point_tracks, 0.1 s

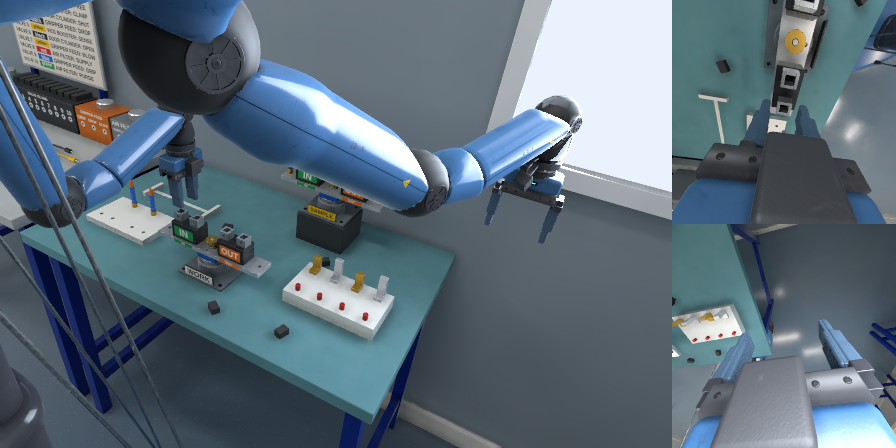R 356 4 900, -10 83 55, 88 33 -34, 94. L -369 -64 1117, -9 83 55, -47 45 -76, 38. Base. Camera 779, 10 -83 -55
0: (535.5, 170.8, 0.835)
1: (486.3, 215.7, 0.920)
2: (544.9, 234.8, 0.881)
10: (179.6, 152.1, 1.051)
11: (175.6, 201.9, 1.095)
12: (192.7, 192.2, 1.139)
base: (0.000, 0.000, 0.000)

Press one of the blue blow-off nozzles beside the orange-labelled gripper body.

0: (535.3, 170.5, 0.835)
1: (486.1, 215.5, 0.920)
2: (544.7, 234.6, 0.881)
10: (173.9, 145.3, 1.067)
11: (170.5, 194.5, 1.111)
12: (186.8, 185.7, 1.153)
